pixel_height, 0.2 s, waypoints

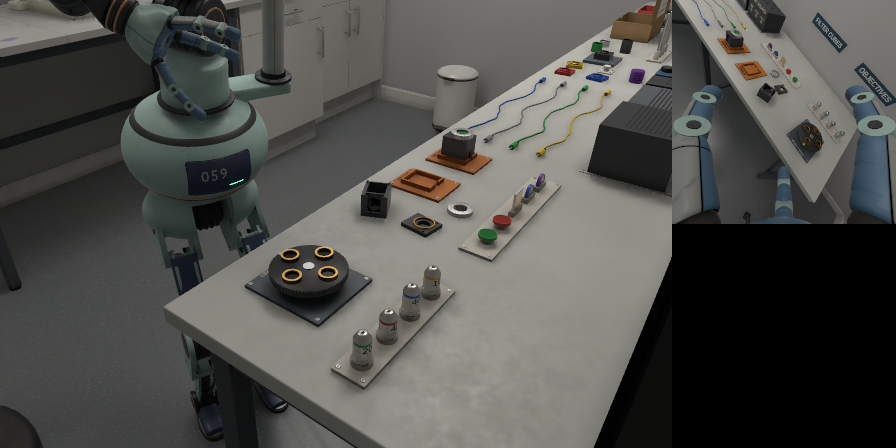R -184 261 896, 88 47 -6, -6 -1 -100, 142, tips 0 -82 147, 71 41 147, -71 41 147. Base. Camera 529, 0 53 85, 100 0 0

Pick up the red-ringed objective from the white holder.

R220067268 B512500500
